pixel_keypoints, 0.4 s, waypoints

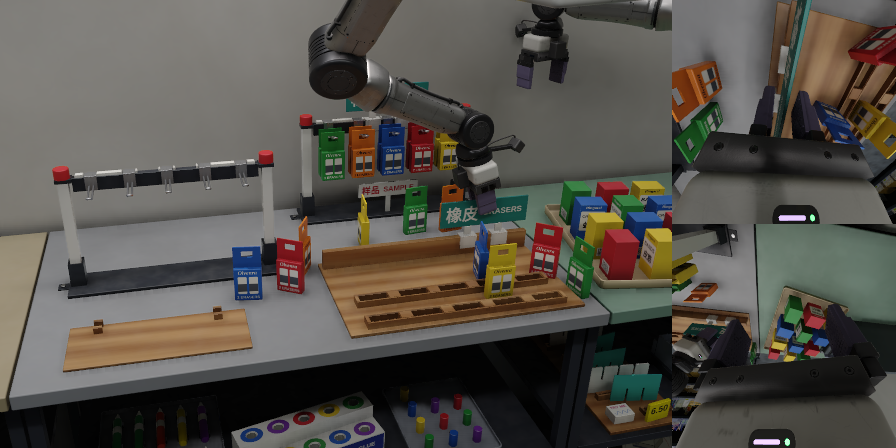R 473 -334 1697, -1 90 43, 85 -22 48, 94. L 305 -42 1521, 25 84 47, 24 42 -88, 24. Base. Camera 1583, 0 -90 -43

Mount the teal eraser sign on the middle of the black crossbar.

R709205500684288500719279500 L636390500648470507643465493 B500500500
